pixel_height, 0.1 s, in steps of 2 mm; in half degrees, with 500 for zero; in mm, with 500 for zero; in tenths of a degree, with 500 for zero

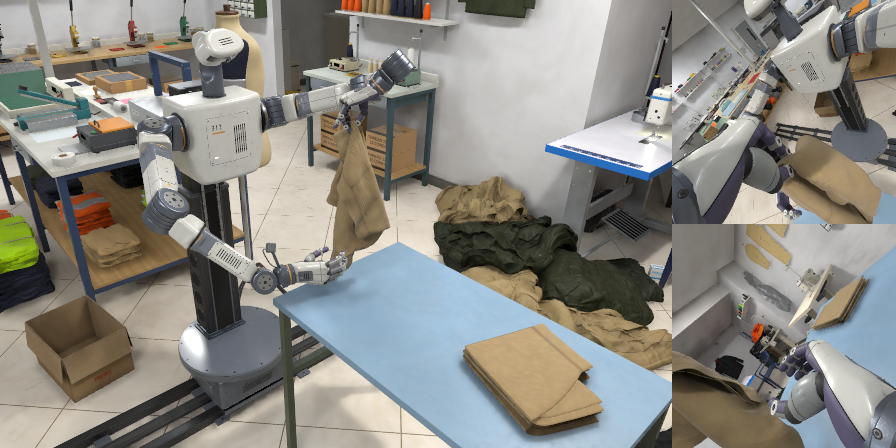R -8 796 1353, 55 -7 83, 83 -1 -56, 42, tips 15 18 124, 21 75 126, 4 75 125, -13 76 121, -27 78 109. L 39 472 1529, -14 99 0, 99 14 -4, 0, tips 16 -33 123, 21 -47 125, 3 -44 124, -12 -47 122, -28 -88 110. Base. Camera 1725, 0 46 89, 100 0 0

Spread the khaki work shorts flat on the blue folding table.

R335247466502516498488t501512498i500493499m500496499r500500500l500500500 L349126627500500500500t503470486i497518491m502506496r500499500l500499500
